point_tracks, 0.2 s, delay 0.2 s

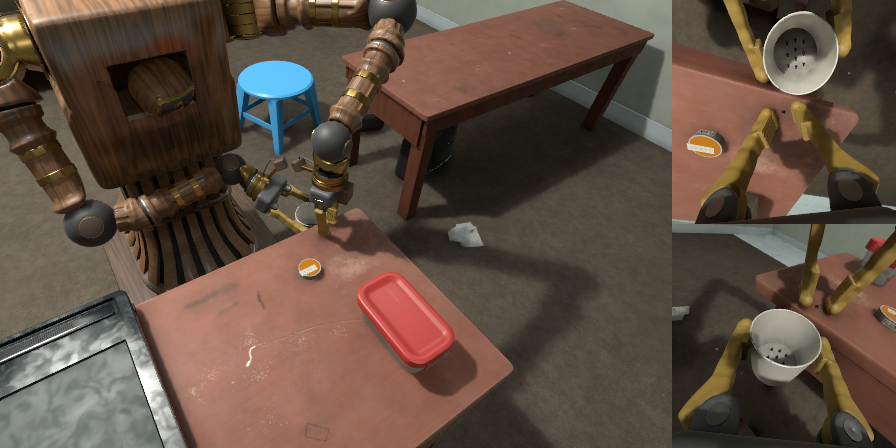R -59 -14 954, 85 52 4, -38 67 -64, 73. L -18 -1 892, -5 69 72, 43 -64 64, 19. Camera 660, 5 -69 -72
0: (264.0, 189.0, 0.948)
1: (317.5, 203.8, 0.984)
2: (300.4, 230.7, 0.924)
10: (328.7, 179.6, 0.805)
11: (330.5, 217.0, 0.904)
12: (322.5, 228.7, 0.879)

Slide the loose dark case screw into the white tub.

0: (264.0, 189.0, 0.948)
1: (316.7, 205.1, 0.980)
2: (301.4, 229.2, 0.927)
10: (328.6, 181.8, 0.810)
11: (328.4, 221.5, 0.903)
12: (324.5, 227.6, 0.890)
